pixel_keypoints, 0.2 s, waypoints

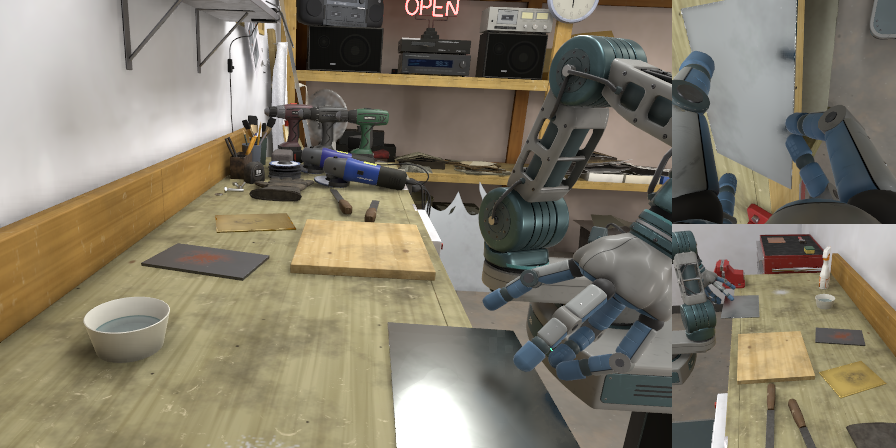R 256 152 569, -52 81 27, 55 56 -61, 94, tips 0 -97 156, 16 0 157, 0 16 158, -97 0 156. Camera 337, 4 -96 -28

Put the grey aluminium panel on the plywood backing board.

R799615514684668512765788512t500500500i500500501m500500500r500500500
